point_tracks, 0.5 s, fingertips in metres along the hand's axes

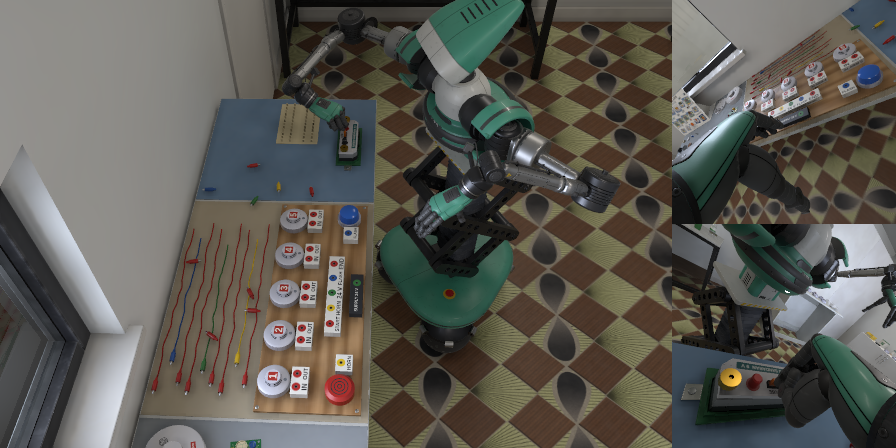R 22 -318 2200, 37 66 66, 80 12 -58, 0, tips 21 43 80, 18 45 123, 6 44 74, -10 40 66, -22 39 60. L 270 -3 1710, 3 64 77, 98 -18 11, 96, tips 15 12 123, 21 -106 124, 4 -106 125, -13 -107 122, -28 -104 102. Base. Camera 1563, -4 -64 -77
0: (327.9, 99.5, 2.122)
1: (339.1, 127.5, 2.206)
2: (344.0, 127.7, 2.195)
3 thumb: (0.021, 0.043, 0.080)
4 index: (0.018, 0.045, 0.123)
5 middle: (0.006, 0.044, 0.074)
6 ring: (-0.010, 0.040, 0.066)
7 little: (-0.022, 0.039, 0.060)
10: (443.5, 190.4, 1.618)
11: (460.7, 218.0, 1.716)
12: (417.6, 225.9, 1.704)
13 thumb: (0.015, 0.012, 0.123)
14 index: (0.021, -0.106, 0.124)
15 middle: (0.004, -0.106, 0.125)
16 ring: (-0.013, -0.107, 0.122)
17 little: (-0.028, -0.104, 0.102)
base: (0.000, 0.000, 0.000)

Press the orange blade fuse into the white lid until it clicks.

0: (328.8, 97.7, 2.112)
1: (339.9, 125.7, 2.197)
2: (344.8, 126.0, 2.185)
3 thumb: (0.021, 0.045, 0.080)
4 index: (0.016, 0.053, 0.126)
7 little: (-0.021, 0.039, 0.060)
10: (442.4, 190.4, 1.618)
11: (459.7, 218.0, 1.716)
12: (416.7, 225.9, 1.704)
